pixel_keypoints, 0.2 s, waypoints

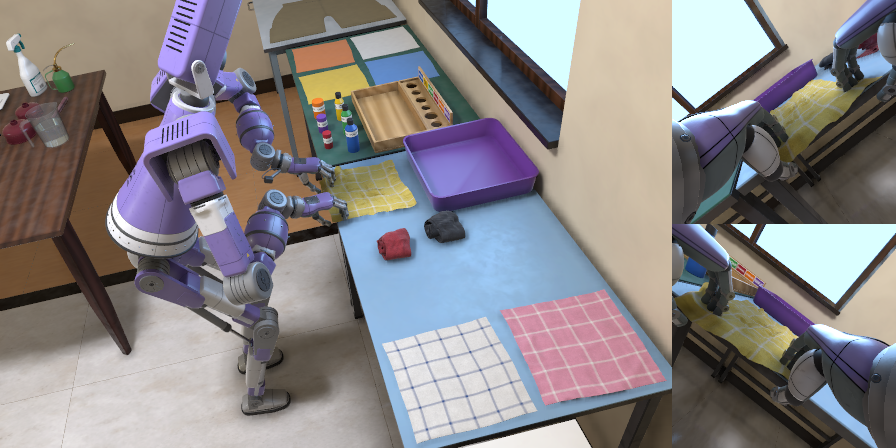R -4 -20 1713, 50 54 68, 79 -61 -10, 36, tips 15 22 124, 21 72 125, 4 73 125, -13 72 122. L -38 -121 1833, 53 63 57, -85 41 34, 35, tips 15 -22 125, 21 -72 125, 4 -72 125, -13 -73 121. Base. Camera 1876, -13 -74 -66

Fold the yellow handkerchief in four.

R477456500489498500504481500t500500500i500500500m500500500r500499500 L467405500478450501495438499t500500500i500500500m500500500r500500500 B500500500
